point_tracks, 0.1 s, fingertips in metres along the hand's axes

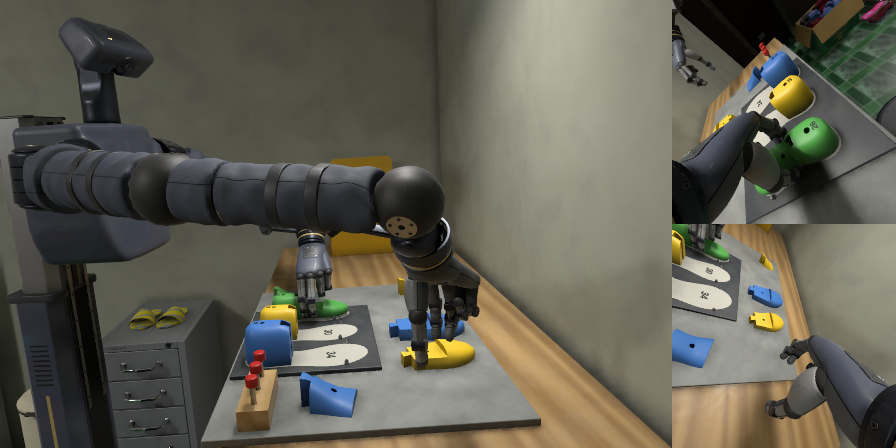R 124 150 627, 7 98 17, 49 -18 85, 68, tips 15 5 125, 24 88 126, 7 88 125, -10 40 66, -21 39 59. L -57 180 1068, 10 98 16, -1 -16 99, 41, tips 16 -18 124, 24 -72 125, 6 -75 126, -10 -42 56, -22 -41 51. Camera 402, -6 -98 -17
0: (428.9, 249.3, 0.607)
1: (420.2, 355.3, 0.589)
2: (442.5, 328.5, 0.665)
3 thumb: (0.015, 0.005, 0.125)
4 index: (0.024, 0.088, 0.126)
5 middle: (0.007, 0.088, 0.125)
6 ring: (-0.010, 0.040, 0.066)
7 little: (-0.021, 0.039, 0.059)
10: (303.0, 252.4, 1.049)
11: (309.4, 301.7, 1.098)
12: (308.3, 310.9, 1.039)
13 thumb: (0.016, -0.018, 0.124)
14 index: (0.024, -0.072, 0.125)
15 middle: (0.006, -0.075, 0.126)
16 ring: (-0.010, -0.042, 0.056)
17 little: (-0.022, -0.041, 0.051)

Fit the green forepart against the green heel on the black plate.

0: (428.8, 249.2, 0.606)
1: (420.1, 355.2, 0.589)
2: (442.4, 328.4, 0.664)
6 ring: (-0.010, 0.040, 0.065)
7 little: (-0.022, 0.039, 0.059)
10: (303.1, 254.8, 1.050)
11: (309.5, 305.0, 1.092)
12: (308.7, 312.0, 1.047)
13 thumb: (0.018, -0.054, 0.113)
14 index: (0.022, -0.054, 0.120)
15 middle: (0.006, -0.055, 0.119)
16 ring: (-0.010, -0.043, 0.056)
17 little: (-0.021, -0.041, 0.051)
